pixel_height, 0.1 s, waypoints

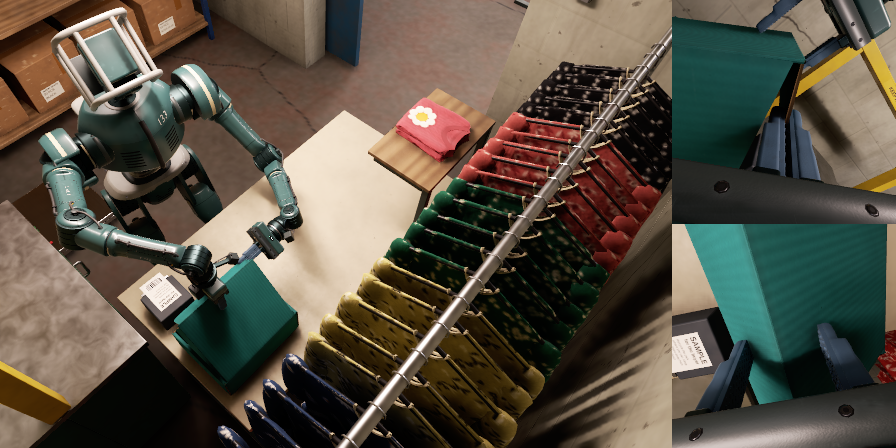R -296 1247 553, 3 100 -1, 75 -3 -66, 58. L -237 1269 675, -65 0 -76, -59 -64 50, 2. Base. Camera 1501, 2 84 54, 100 -3 0

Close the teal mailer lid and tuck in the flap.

R214298249500500501507 L241261233500500500511 B500500500
